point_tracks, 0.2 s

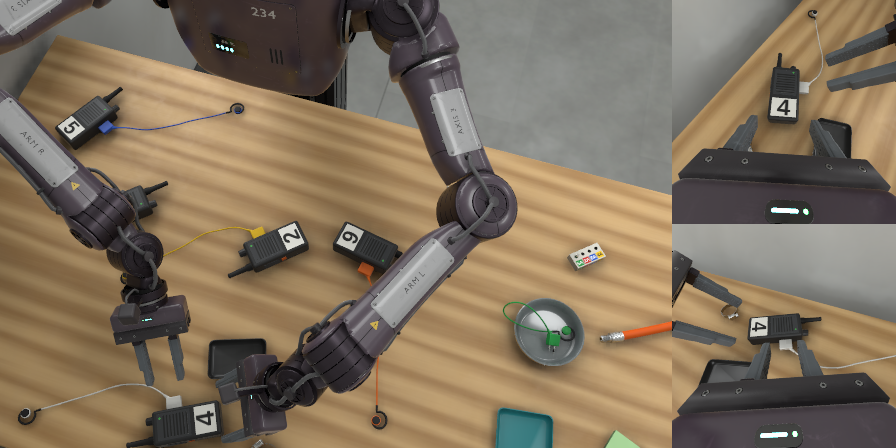R -275 240 1044, 14 95 28, -98 17 -7, 38. L -172 295 1031, -63 42 65, -18 -90 40, 75. Base. Camera 1127, 0 -41 -91
0: (146.9, 304.4, 1.010)
1: (181.5, 369.6, 1.046)
2: (145.5, 376.2, 1.042)
10: (269.3, 389.9, 0.952)
11: (223.2, 379.4, 1.050)
12: (230.1, 440.0, 1.012)
base: (0.000, 0.000, 0.000)

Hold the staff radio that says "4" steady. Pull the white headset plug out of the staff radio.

0: (149.3, 306.7, 1.023)
1: (183.6, 371.0, 1.058)
2: (148.1, 377.6, 1.054)
10: (269.3, 389.9, 0.953)
11: (223.1, 379.6, 1.050)
12: (230.1, 440.2, 1.012)
